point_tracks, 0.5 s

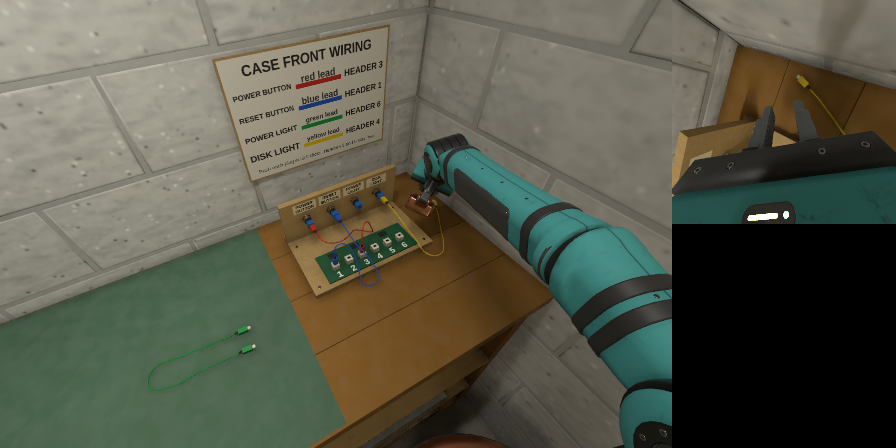R 267 -101 875, 11 20 97, 86 47 -20, 28. Camera 658, -5 -71 -71
0: (436.2, 173.0, 0.758)
1: (419.7, 184.5, 0.880)
2: (434.9, 191.8, 0.870)

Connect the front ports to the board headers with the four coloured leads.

0: (443.5, 181.1, 0.795)
1: (426.6, 191.0, 0.916)
2: (442.9, 192.0, 0.909)
